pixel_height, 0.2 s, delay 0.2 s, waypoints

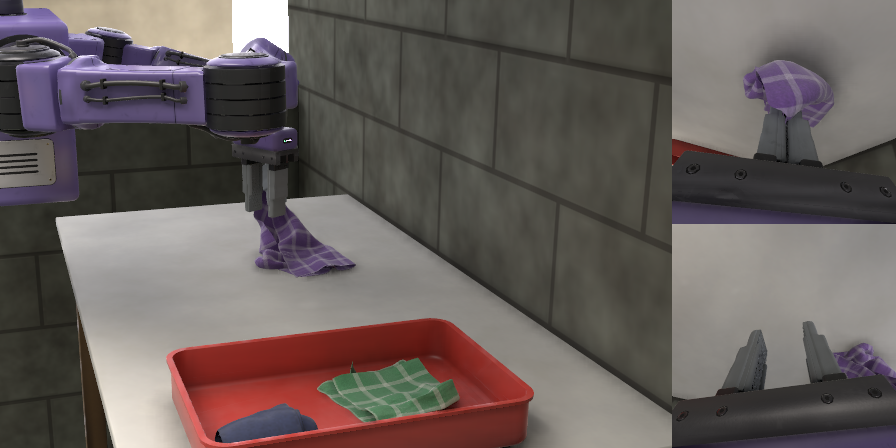R -107 380 1451, -1 100 -1, -75 0 66, 40. L -108 443 1752, 15 90 -41, 86 9 50, 6. Base. Camera 550, 0 27 96, 100 -1 0

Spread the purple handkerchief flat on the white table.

R257195155501500500500 L263208063501501500497 B500500500
